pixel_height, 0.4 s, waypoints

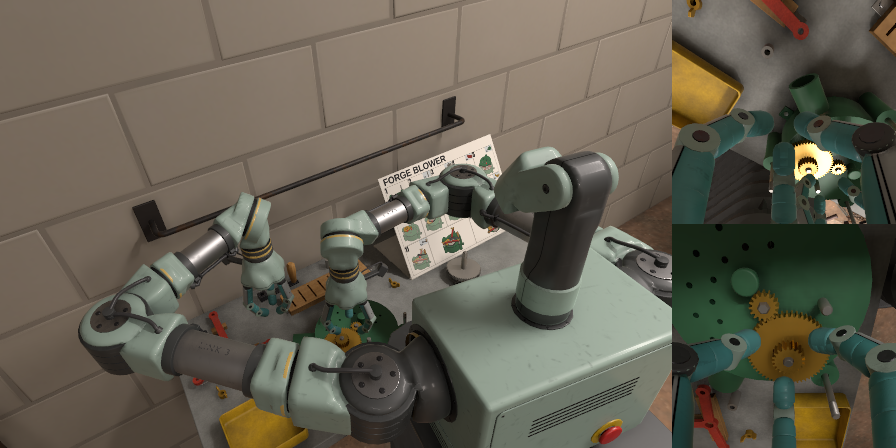R -44 744 642, -2 100 0, -2 0 -100, 42, tips 0 -28 146, 25 15 147, -25 14 147. L -204 678 645, 0 100 1, -11 -1 99, 19, tips 0 17 146, 15 -9 147, -15 -9 146. Base. Camera 876, -6 59 81, 100 10 0

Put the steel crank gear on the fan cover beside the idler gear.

R403279143499541499501t500501500i500500500m500500500 L271305199500500500501t500500500i499500499m500500500 B500500500
